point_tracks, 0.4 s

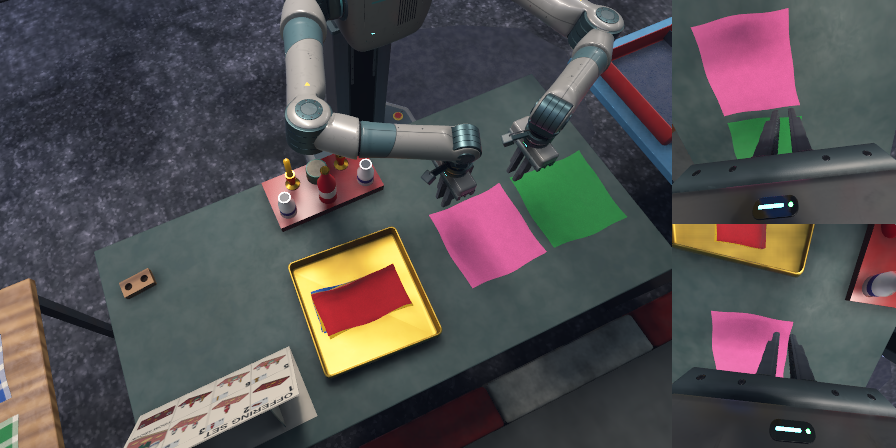R 288 -69 1230, 4 40 91, -40 -83 39, 17. L 488 -140 1251, 5 40 91, -41 -83 38, 17. Base. Camera 1274, -4 -40 -92
0: (450.7, 175.1, 1.120)
1: (445.8, 203.0, 1.223)
2: (439.0, 191.9, 1.237)
10: (528.9, 147.2, 1.141)
11: (510.2, 166.2, 1.258)
12: (517.8, 176.9, 1.244)
base: (0.000, 0.000, 0.000)

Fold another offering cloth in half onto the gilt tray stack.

0: (449.8, 175.5, 1.120)
1: (445.1, 203.4, 1.223)
2: (438.3, 192.2, 1.237)
10: (528.1, 147.6, 1.141)
11: (509.6, 166.5, 1.258)
12: (517.1, 177.1, 1.243)
base: (0.000, 0.017, 0.000)
